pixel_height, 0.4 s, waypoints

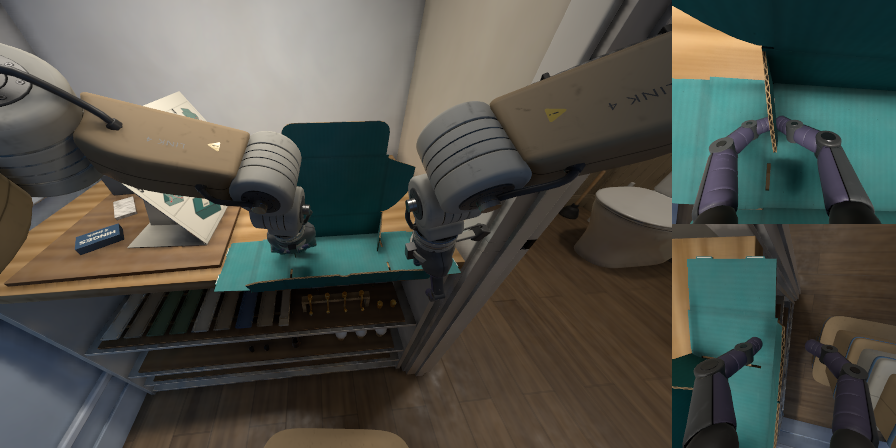R 177 372 277, 21 95 22, 13 20 -97, 50, tips 0 -34 147, 0 33 147. L -91 398 375, -4 88 48, 98 -6 18, 0, tips 0 -3 142, 0 -17 142. Base. Head 1 40. Camera 413, 0 65 76, 100 0 0

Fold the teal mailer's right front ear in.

R422257056500505506501t500500500i500500500 L298252001498500499500t500494498i500512498 B500500500 E499500
